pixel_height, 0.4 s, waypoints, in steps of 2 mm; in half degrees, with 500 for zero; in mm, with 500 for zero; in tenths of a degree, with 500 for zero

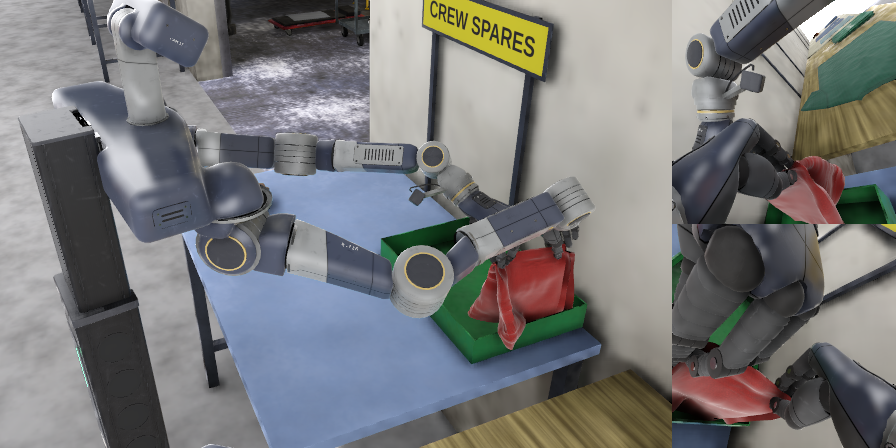R 424 717 1089, 33 93 14, -7 -12 99, 0, tips 17 32 124, 23 46 124, 4 47 126, -12 47 122, -28 49 109. L 302 709 1039, 29 93 -23, -62 36 70, 0, tips 16 -36 125, 21 -51 126, 4 -49 127, -13 -48 122, -28 -49 109. Base. Camera 1724, -1 51 86, 100 2 0

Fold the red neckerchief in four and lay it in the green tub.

R554247504500500500500t500517494i496492496m501495497l500500500 L500259508500500500500t501480493i499513495m501508496r500500500l500500500 B500500500
